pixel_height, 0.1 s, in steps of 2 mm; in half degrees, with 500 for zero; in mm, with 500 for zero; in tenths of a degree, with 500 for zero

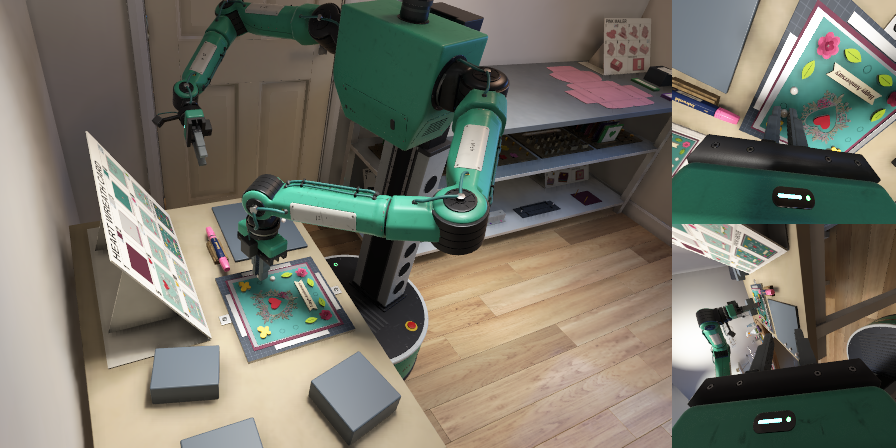R -269 721 1145, 39 44 -81, -18 90 40, 31. L -64 769 775, 0 100 1, 72 1 -70, 11. Base. Camera 1666, 9 62 78, 99 -14 0

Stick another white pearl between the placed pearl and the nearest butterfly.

R201156472500500500500 L259272447500500500497 B500500500
